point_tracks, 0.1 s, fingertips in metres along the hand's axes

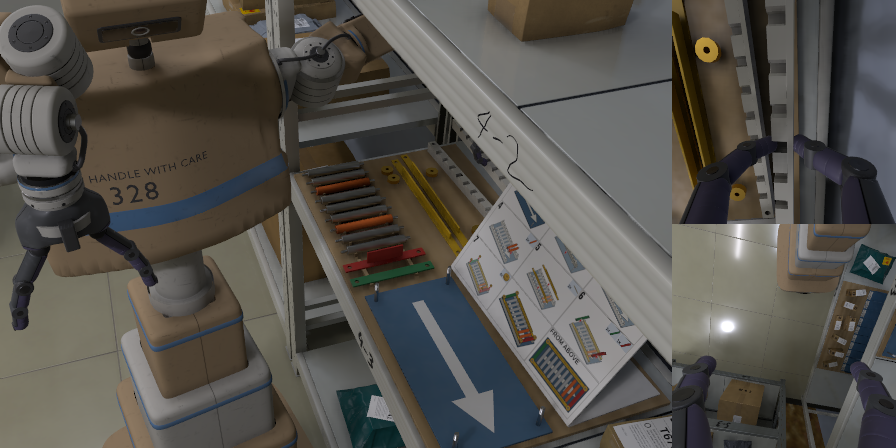R -287 84 828, 0 77 64, 88 -30 36, 126, tips 0 -74 146, 0 74 147. L 357 -149 1664, 0 77 64, 95 -20 24, 12, tips 0 15 145, 0 -14 145. Base. Camera 1046, 0 -77 -64
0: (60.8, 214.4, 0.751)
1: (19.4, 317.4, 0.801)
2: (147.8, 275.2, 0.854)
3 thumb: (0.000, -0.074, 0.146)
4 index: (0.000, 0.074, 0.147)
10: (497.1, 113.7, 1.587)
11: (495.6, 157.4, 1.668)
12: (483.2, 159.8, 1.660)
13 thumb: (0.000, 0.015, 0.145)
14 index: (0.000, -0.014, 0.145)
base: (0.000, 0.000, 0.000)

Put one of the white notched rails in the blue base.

0: (60.3, 213.9, 0.751)
1: (19.1, 316.8, 0.802)
2: (147.4, 274.6, 0.855)
10: (496.9, 113.4, 1.587)
11: (493.1, 157.5, 1.667)
12: (485.3, 159.1, 1.662)
13 thumb: (0.000, -0.010, 0.132)
14 index: (0.000, 0.019, 0.126)
base: (0.012, -0.002, 0.002)
